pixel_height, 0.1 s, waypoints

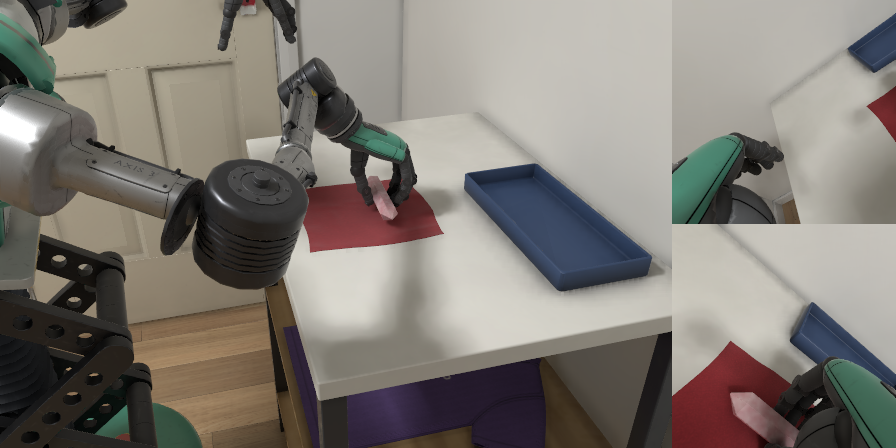R 56 464 884, 4 100 1, 96 -4 26, 20, tips 14 27 125, 21 62 125, 4 62 125, -12 60 122, -28 59 110. L -143 272 1095, 0 100 0, -94 0 -33, 96, tips 15 12 123, 21 -106 124, 4 -106 125, -12 -107 122, -28 -104 102. Base. Camera 490, -2 50 86, 100 3 0

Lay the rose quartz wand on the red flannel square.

R381198017500500500486t500512497i500493497m500498499r500497499l500501500 L256039218 B500500500
